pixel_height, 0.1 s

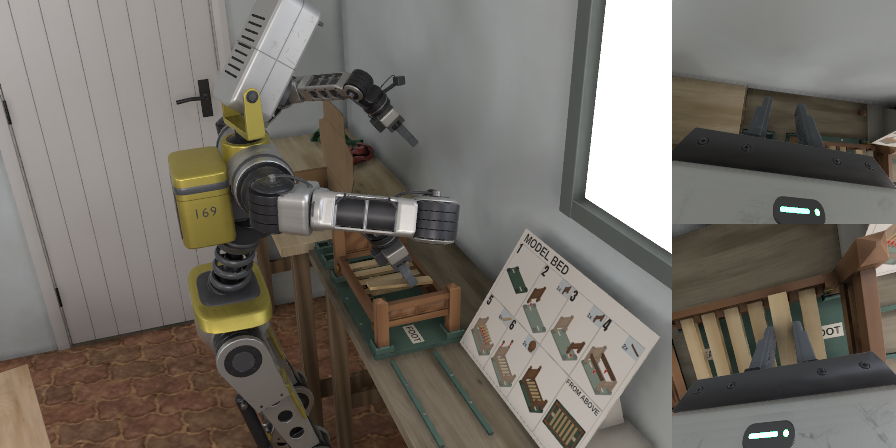R 121 837 1395, 42 90 12, 27 0 -96, 25. L 160 617 1735, 63 77 13, 19 0 -98, 33. Base. Camera 933, -3 44 90, 100 6 0

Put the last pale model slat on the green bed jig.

R408277095500500500475 L410138316 B500500500
